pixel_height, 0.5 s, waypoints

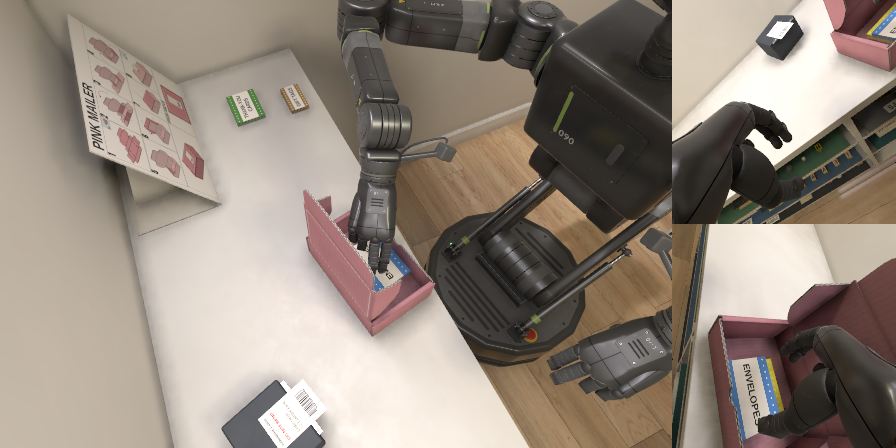R 46 680 349, -5 100 -1, -11 -2 -99, 78, tips 15 0 125, 24 93 126, 6 93 126, -10 40 66, -22 40 59. L 321 637 128, 0 100 0, 94 0 34, 43, tips 15 -18 124, 23 -76 125, 7 -76 125, -10 -40 66, -22 -39 59. Base. Camera 781, -4 86 50, 100 5 0

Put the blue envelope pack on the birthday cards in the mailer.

R379241101501430503504t500498500i500502500m500502500r500500500l500500500 L577362143500500500501t500500500m500500500l500500500 B500500500
